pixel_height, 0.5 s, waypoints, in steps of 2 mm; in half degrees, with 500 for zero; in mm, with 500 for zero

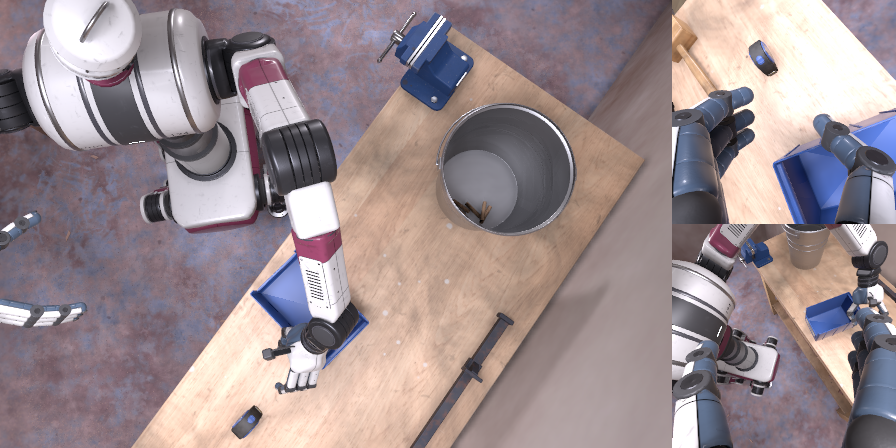R -403 790 26, 68 64 34, 44 1 -90, 126, tips 0 -75 145, 23 74 147, 0 74 147, -23 74 147. L -96 1174 -166, -42 80 -44, -26 36 90, 57, tips 0 38 145, 23 -37 146, 0 -37 147, -23 -37 147. Camera 2251, 1 99 11, 100 -1 0

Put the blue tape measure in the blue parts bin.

R049266730500500500500 L251420506529444534499t500500500i500500500m500500500r500500500
